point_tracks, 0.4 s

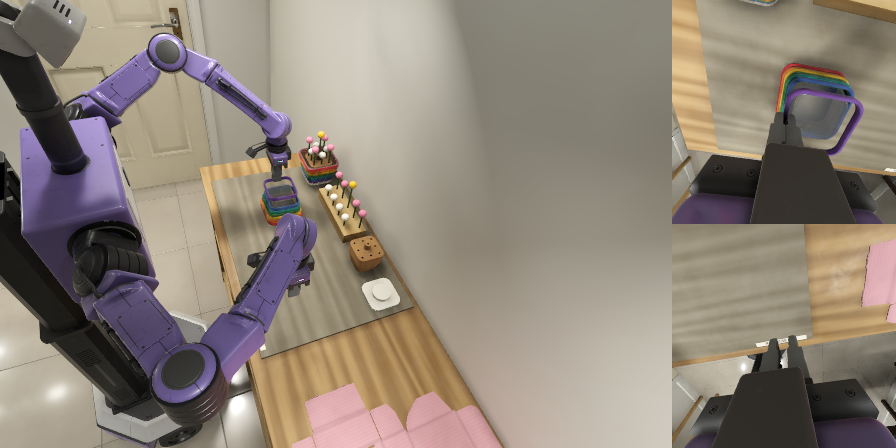R -109 160 920, -12 66 74, 38 72 -58, 14. L -206 -163 1280, -12 66 74, 37 72 -58, 4. Base. Camera 989, 12 -66 -74
0: (292.9, 258.7, 0.832)
1: (289.1, 281.7, 0.930)
2: (293.3, 292.9, 0.910)
10: (275.6, 147.8, 1.191)
11: (276.4, 178.1, 1.273)
12: (274.5, 173.6, 1.287)
base: (0.000, 0.000, 0.000)

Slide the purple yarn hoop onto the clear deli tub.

0: (292.7, 258.6, 0.832)
1: (288.9, 281.6, 0.930)
2: (293.1, 292.8, 0.910)
10: (276.0, 149.6, 1.195)
11: (277.1, 179.5, 1.278)
12: (275.4, 175.7, 1.290)
